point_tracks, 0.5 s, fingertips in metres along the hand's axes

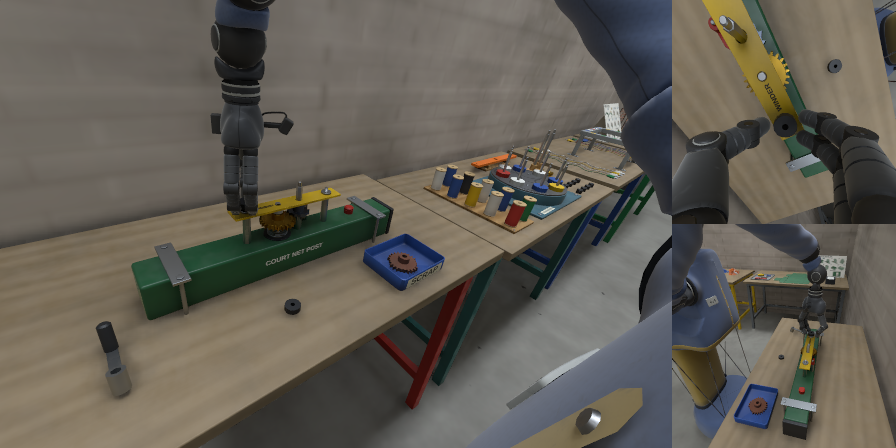R -174 -51 612, -11 85 51, 14 53 -84, 36, tips 0 -30 177, 15 28 178, -15 28 178. Camera 472, 11 -85 -51
0: (242.0, 134.6, 0.550)
1: (245.7, 190.3, 0.636)
2: (242.9, 203.6, 0.589)
3 thumb: (0.000, -0.030, 0.177)
4 index: (0.015, 0.028, 0.178)
5 middle: (-0.015, 0.028, 0.178)

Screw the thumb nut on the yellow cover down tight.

0: (241.7, 134.7, 0.551)
1: (232.4, 193.0, 0.620)
2: (256.0, 201.0, 0.603)
3 thumb: (0.000, -0.029, 0.176)
5 middle: (-0.015, 0.029, 0.178)
